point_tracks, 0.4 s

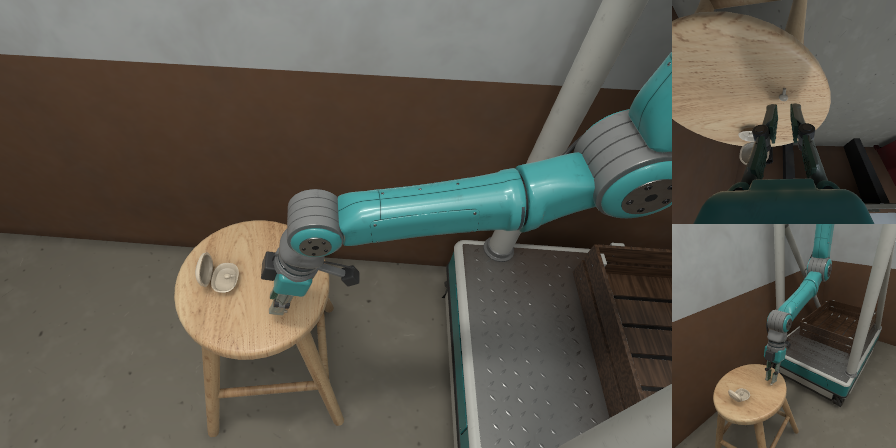R -101 133 805, -31 58 76, 3 80 -60, 17. Camera 1215, 0 -60 -80
0: (293.9, 264.7, 0.714)
1: (277.5, 290.4, 0.816)
2: (276.6, 309.4, 0.794)

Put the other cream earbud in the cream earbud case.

0: (292.0, 271.3, 0.729)
1: (276.3, 293.5, 0.834)
2: (275.1, 316.9, 0.807)
